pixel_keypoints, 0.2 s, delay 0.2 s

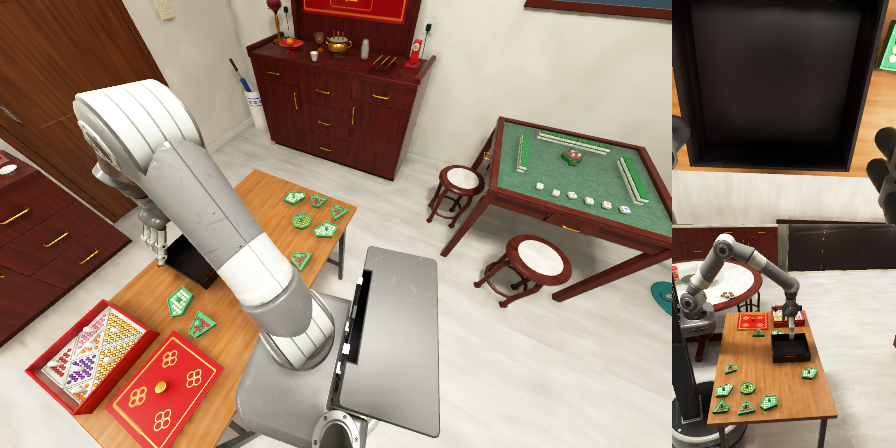R -532 35 778, 0 60 80, -45 71 -54, 144, tips 0 -85 176, 30 111 168, 0 82 178, -30 82 178. Base. Head -76 53. Camera 812, 0 -60 -80

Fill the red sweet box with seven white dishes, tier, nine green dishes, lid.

R332480522368490515334537525t500500500i500500500m500500500r500500500 B500500500
